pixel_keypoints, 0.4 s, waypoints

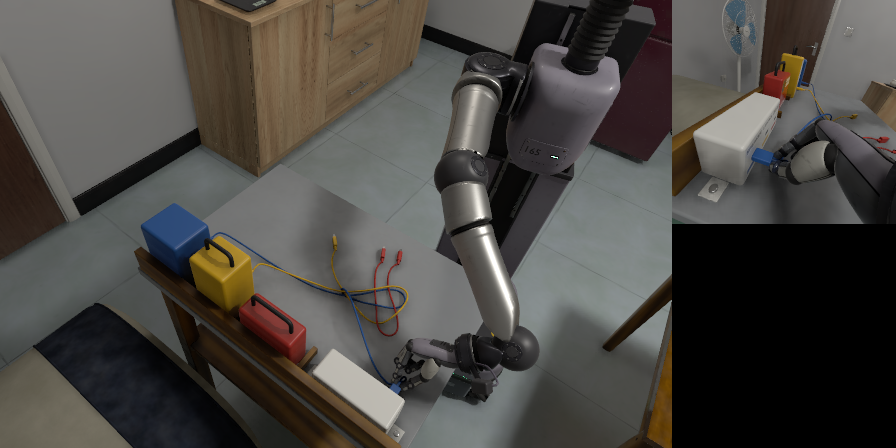R 111 273 779, -54 79 29, -70 -61 38, 0, tips 10 32 104, 13 47 106, 6 37 61, -8 34 54. Base. Camera 788, 7 -68 -73

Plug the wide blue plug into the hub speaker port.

R605658501567739501559727501t503500499i500496499m500500500r500500500 B500500500
